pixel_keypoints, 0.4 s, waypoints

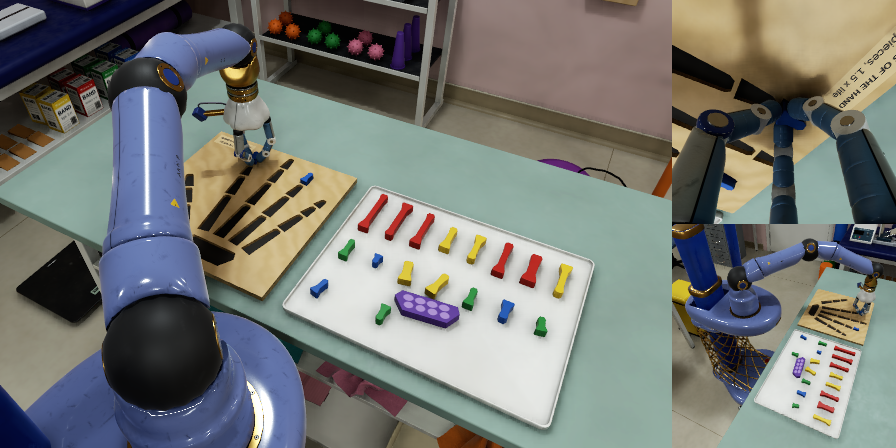R -177 -144 1151, 1 71 71, 37 -66 65, 8, tips 0 -11 146, 11 6 147, -12 6 147. Base. Camera 741, -1 -71 -71

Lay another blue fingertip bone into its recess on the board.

R409326501414403503418394499t500499500i501500500m499500500 B500500500
